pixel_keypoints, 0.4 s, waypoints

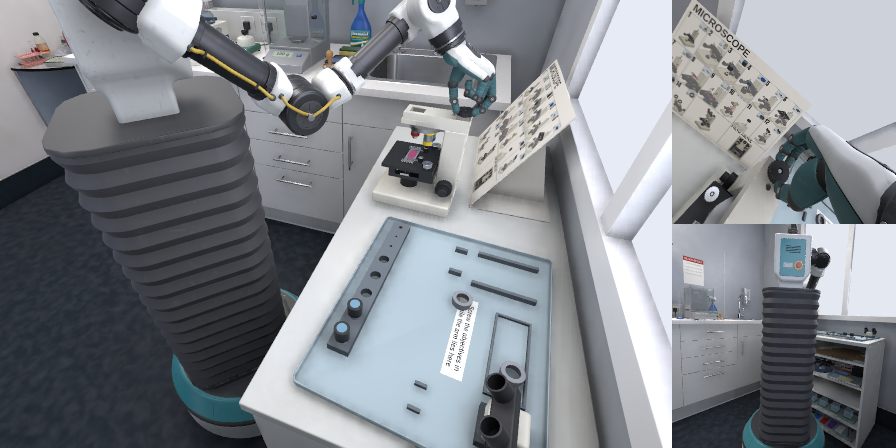R 285 -254 759, 2 76 65, 96 16 -22, 23, tips 10 28 124, 24 66 125, 6 66 125, -10 40 61, -21 40 54. Base. Camera 1382, -3 -76 -65

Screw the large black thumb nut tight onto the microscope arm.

R642237501622324501634327498t511522493i498490497m499490496r500501497l500500499 B500500500
